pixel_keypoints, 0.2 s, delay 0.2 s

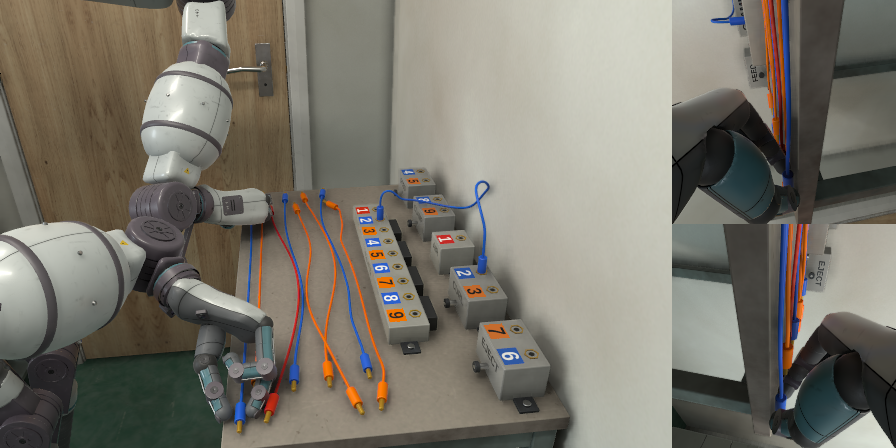R -120 221 689, 13 82 -55, 99 -13 3, 4, tips 20 41 153, 24 76 155, 9 54 93. L -177 -25 1147, -5 -1 100, -99 15 -4, 6, tips 21 -39 154, 23 -78 156, 9 -54 93. Camera 1372, -2 -88 -47

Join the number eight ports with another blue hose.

R402636501398770502414767502t502502500i501494500m500500499 L410480504412482503422481503t500495499i501511499m500500500
